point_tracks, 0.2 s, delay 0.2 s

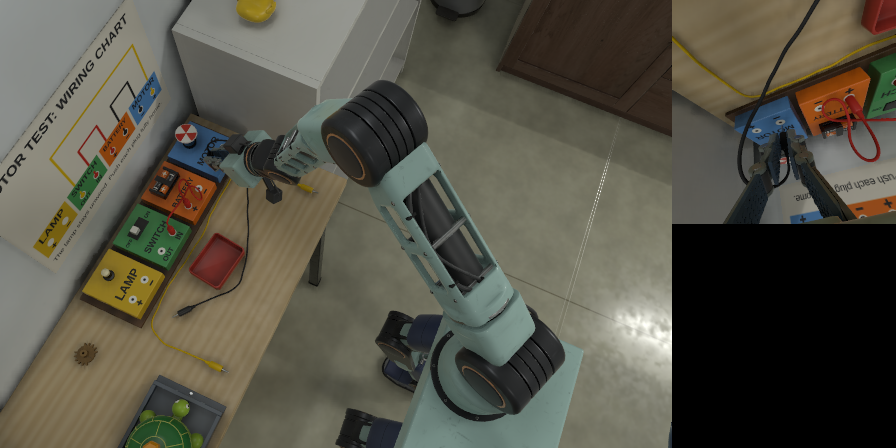R -250 -138 1176, -60 -11 79, -56 77 -32, 12. Base. Camera 1140, 5 -36 -93
0: (242.1, 157.7, 1.081)
1: (219.6, 151.2, 1.181)
2: (210.2, 162.3, 1.171)
base: (0.000, 0.000, 0.000)

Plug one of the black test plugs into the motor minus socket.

0: (242.1, 159.5, 1.088)
1: (218.4, 154.7, 1.186)
2: (212.4, 161.8, 1.180)
